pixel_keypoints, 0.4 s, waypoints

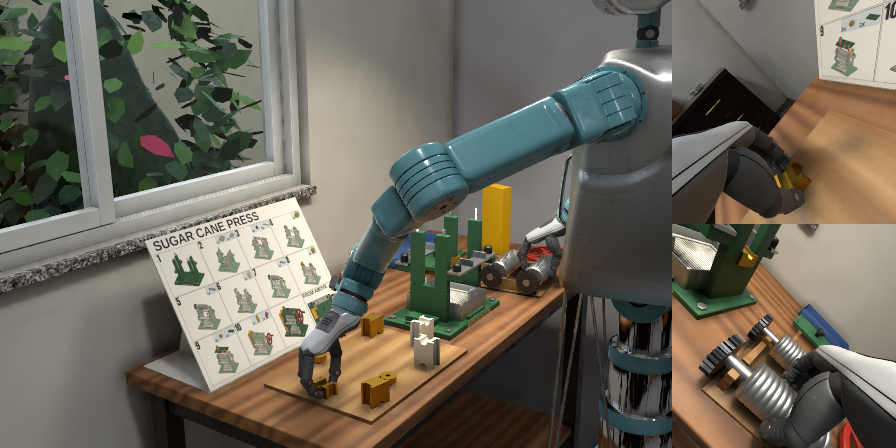R 500 114 1863, 3 97 26, -84 -11 53, 42, tips 16 18 124, 22 75 125, 4 76 125. L -22 285 1343, 6 96 29, 74 -24 63, 25, tips 15 -27 125, 21 -67 125, 4 -67 126. Base. Camera 647, -2 -97 -26

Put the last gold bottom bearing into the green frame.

R703497501711569502692566498t505544482i498470490m500482494 L482628495492717492481725501t503466486i499521492m501513495 B500500500
